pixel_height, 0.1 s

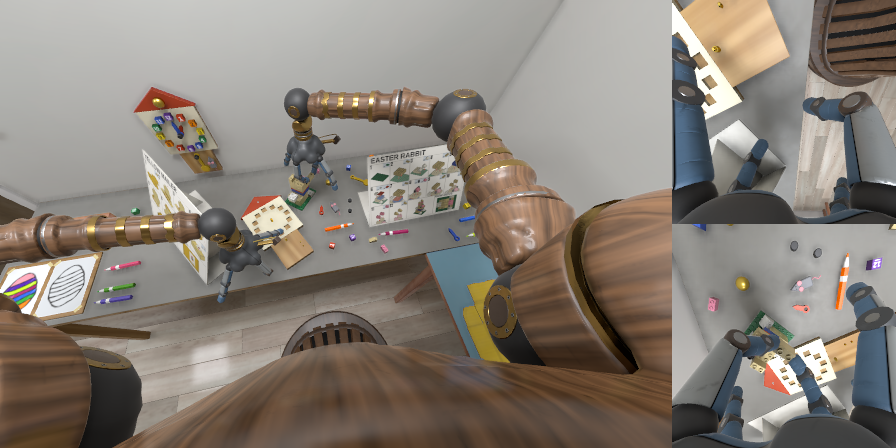R -100 672 600, 2 100 -3, -55 -2 -83, 26, tips 0 -22 178, 116 0 177, 0 24 178, -121 0 175. L -282 754 265, 0 100 0, 84 0 -55, 80, tips 0 49 179, 143 0 160, 0 -50 179, -146 0 158. Base. Camera 857, 0 87 49, 100 0 0

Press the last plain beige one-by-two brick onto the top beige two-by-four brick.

R303171179501500501485t500514493i500500500m500480489r500500500 L254263103500500500499i504500496m500500500 B500500500
